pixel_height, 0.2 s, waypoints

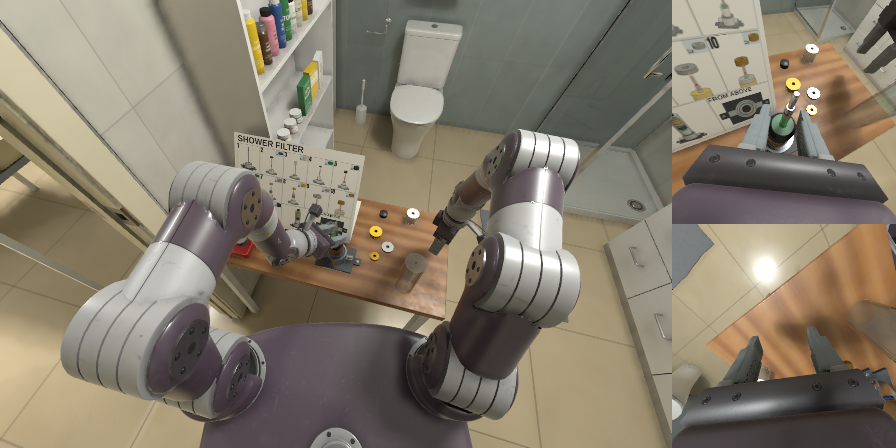R 319 724 419, 0 100 0, -64 0 -77, 64. L -1 669 413, 57 61 54, 68 0 -73, 38. Base. Head 0 56. Camera 815, 0 83 56, 100 0 0

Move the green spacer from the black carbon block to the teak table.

R439241091 L335235139 E501495
